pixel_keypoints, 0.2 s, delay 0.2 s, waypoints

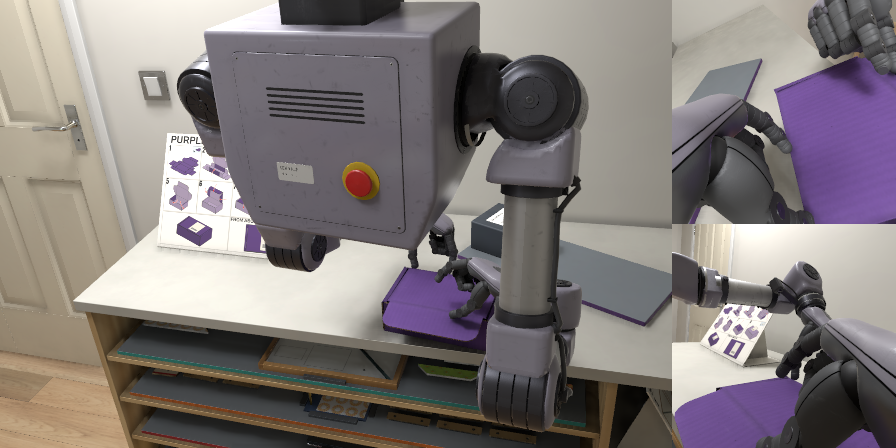R 215 134 1249, -61 49 62, -19 -85 49, 38, tips 13 9 124, 24 82 125, 5 44 74, -11 40 66, -27 38 60. L 205 86 1396, -1 97 26, -96 -9 28, 38, tips 15 -10 124, 24 -82 125, 5 -44 74, -11 -40 66, -27 -38 60. Base. Camera 829, -9 -88 -47

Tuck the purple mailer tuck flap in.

R658542499615608499608571498t500502500i500499500m500500500r500500500l500500500 L597480501582559500607564501t499500500i500500500m500500500r500500500l500500500 B500500500
